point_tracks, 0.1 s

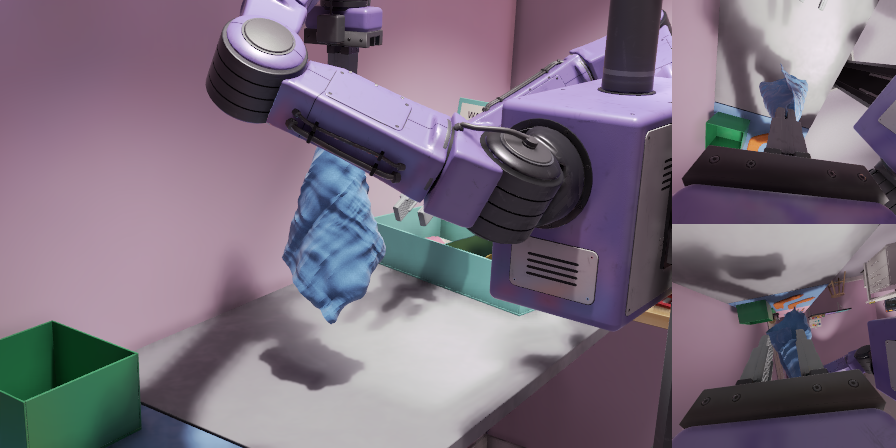R 122 -18 1524, -54 60 -60, 81 18 -55, 35. L 8 -173 1316, -2 96 29, 88 15 -45, 2. Base. Camera 625, 2 -96 -29
0: (446.9, 169.0, 1.595)
1: (397.0, 208.7, 1.539)
2: (426.5, 214.5, 1.508)
10: (342.8, 7.6, 1.281)
11: (348.2, 97.8, 1.311)
12: (334.1, 96.3, 1.321)
base: (0.000, 0.000, 0.000)

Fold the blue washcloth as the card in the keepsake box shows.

0: (446.0, 170.8, 1.595)
1: (395.7, 209.5, 1.538)
2: (425.2, 215.5, 1.508)
10: (342.1, 7.8, 1.279)
11: (346.2, 98.3, 1.308)
12: (334.9, 96.6, 1.320)
